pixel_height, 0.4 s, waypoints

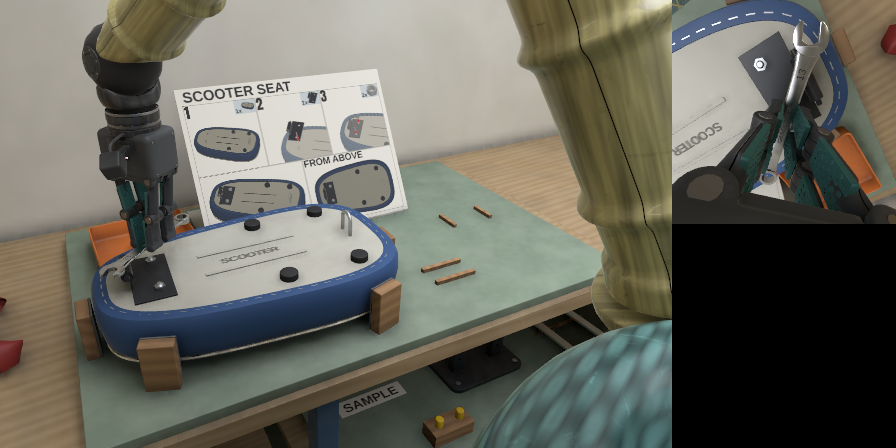R -251 354 638, -1 100 -1, -93 -1 37, 13. Camera 521, 0 47 88, 100 0 0

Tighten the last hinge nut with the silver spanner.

R187220163507491499487
